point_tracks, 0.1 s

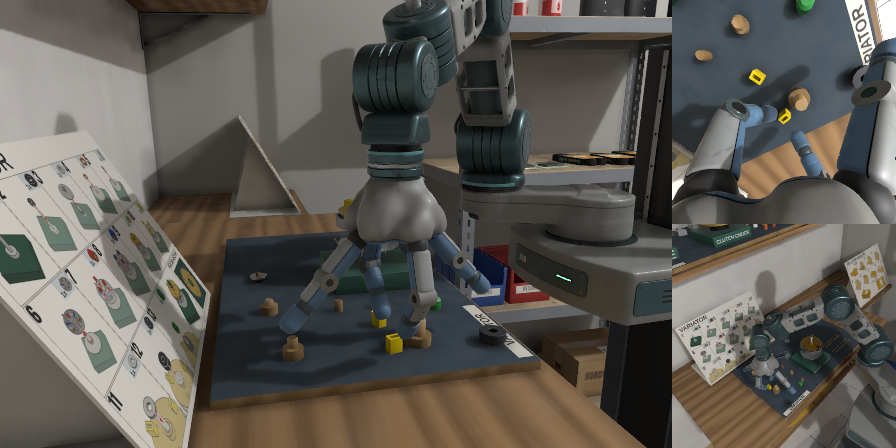R 66 105 569, 2 97 24, 40 21 -89, 33, tips 0 -26 157, 124 0 138, 0 26 158, -124 0 138. Base. Camera 1154, -2 -97 -24
0: (393.8, 212.5, 0.540)
1: (381.6, 306.3, 0.592)
2: (404.9, 323.5, 0.545)
3: (0.000, -0.026, 0.157)
4: (0.124, 0.000, 0.138)
5: (0.000, 0.026, 0.158)
6: (-0.124, 0.000, 0.138)
base: (0.000, 0.000, 0.000)

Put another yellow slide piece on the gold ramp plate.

0: (393.7, 215.2, 0.541)
1: (381.6, 308.6, 0.593)
2: (404.7, 326.0, 0.546)
4: (0.124, 0.000, 0.139)
6: (-0.123, 0.000, 0.138)
